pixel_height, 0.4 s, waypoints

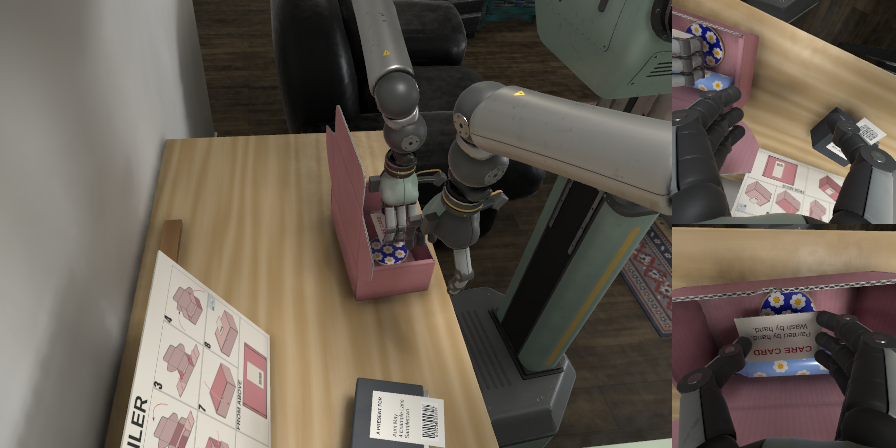R 141 761 750, 1 100 0, 20 0 -98, 66, tips 0 -43 145, 23 40 147, 0 41 147, -23 41 147. L 188 643 545, -5 100 7, 40 9 -91, 86, tips 0 54 145, 23 -51 146, 0 -50 147, -23 -50 146. Base. Camera 852, 2 72 70, 100 -3 0

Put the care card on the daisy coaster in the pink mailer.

R389238040500500500486t500509499i500495500m500496500r500494499 L429262242534425506472t500488500i500518500m500519500r500519500 B500500500
